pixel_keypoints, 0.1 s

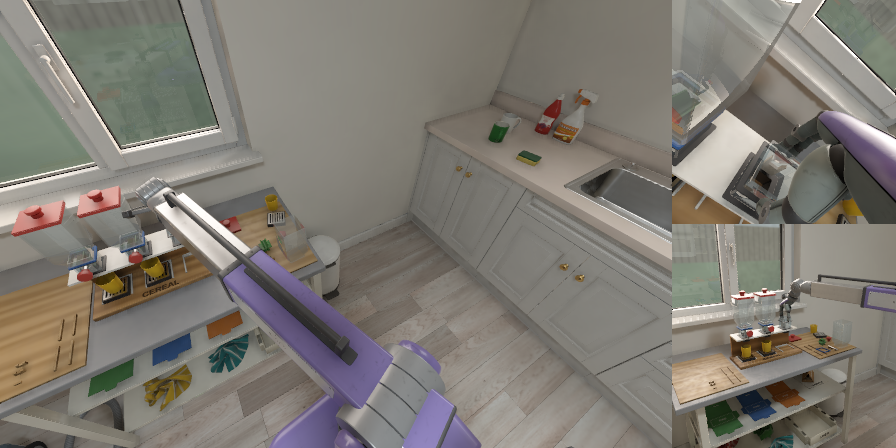R -548 0 916, -1 72 69, -48 -61 63, 58, tips 16 10 123, 24 83 123, 7 83 123, -8 29 65, -17 31 56. Base. Camera 874, 0 -71 -71

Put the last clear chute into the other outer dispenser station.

R323455496340510492337486502t500494499i500508499m500508499r499501505l500499507 B500500500
